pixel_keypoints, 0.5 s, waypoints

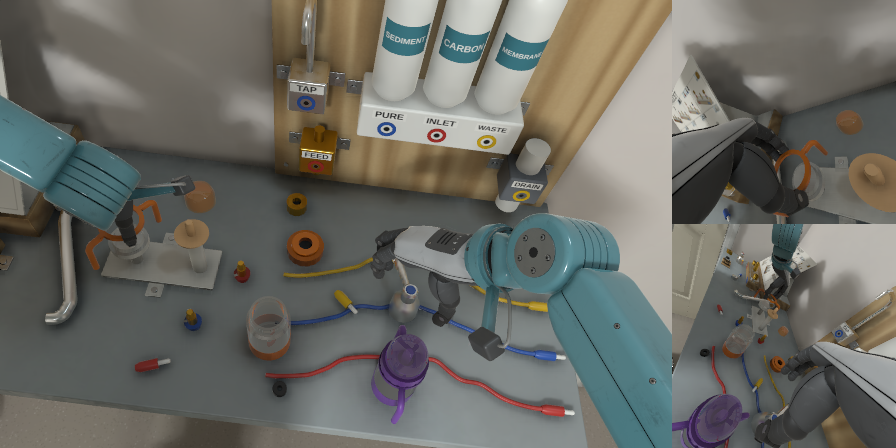R 90 82 635, -8 57 82, -71 -61 35, 75, tips 15 2 124, 21 92 125, 4 92 125. L -298 -6 727, -8 57 82, 55 71 -44, 55, tips 15 -12 124, 21 -82 126, 4 -81 125. Base. Camera 731, 8 -57 -82

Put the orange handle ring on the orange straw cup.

R596518500606641498543560501t500500500i500500500m500500500 L292357321317496343316436351t501479497i499515498m500507499 B500500500
